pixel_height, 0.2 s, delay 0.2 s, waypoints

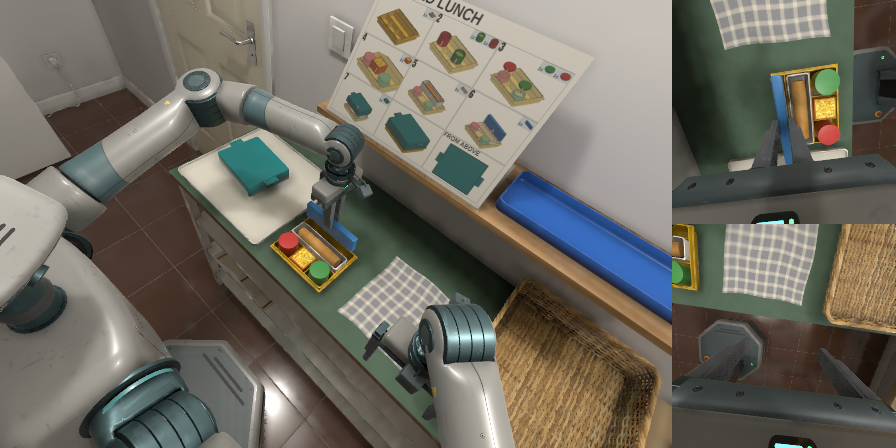R 186 636 129, 0 100 0, 72 0 -69, 128. L 69 709 540, 1 100 0, -68 1 -73, 18. Base. Camera 825, 9 80 60, 99 -11 0

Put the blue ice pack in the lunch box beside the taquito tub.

R397380189500500500500 L329227081500500500495 B500500500
